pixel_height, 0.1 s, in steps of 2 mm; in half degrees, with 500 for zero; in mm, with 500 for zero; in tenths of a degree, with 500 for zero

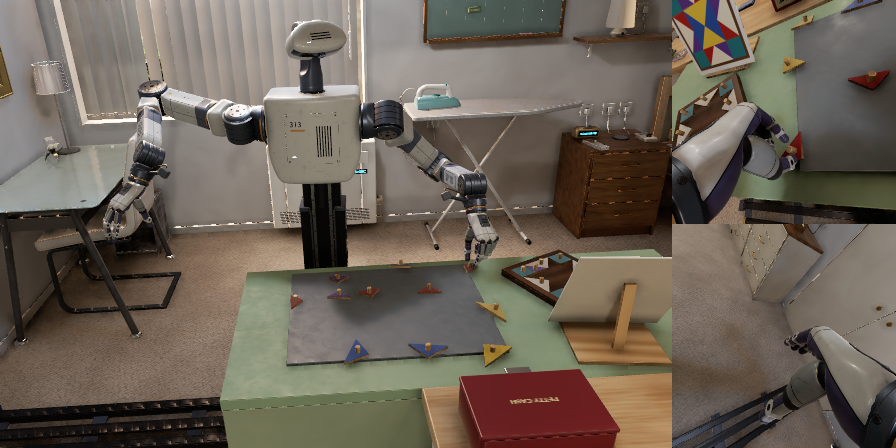R -619 663 1454, 0 100 0, -67 0 -74, 96, tips 15 -12 123, 21 106 124, 4 106 125, -13 107 122, -28 104 102. L 365 797 1443, -21 98 -2, -40 -7 91, 10, tips 15 -29 125, 15 -64 126, 6 -44 74, -10 -40 66, -21 -39 60. Base. Camera 1684, -2 42 91, 100 4 0

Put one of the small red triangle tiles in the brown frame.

R131230511t500500500 L471261441500500500491t500495500i500506500m500500500r500500500l499500500 B500500500
